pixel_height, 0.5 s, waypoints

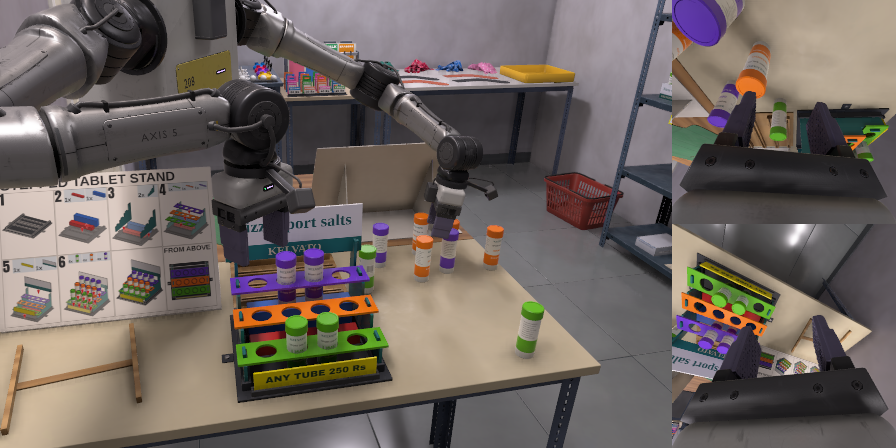R -100 334 651, 0 100 0, -63 0 -78, 60. L 240 527 1129, -17 99 0, -3 0 -100, 59. Base. Camera 695, 1 42 91, 100 -2 0

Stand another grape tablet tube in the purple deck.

R255242360 L451220140500448500500 B500500500
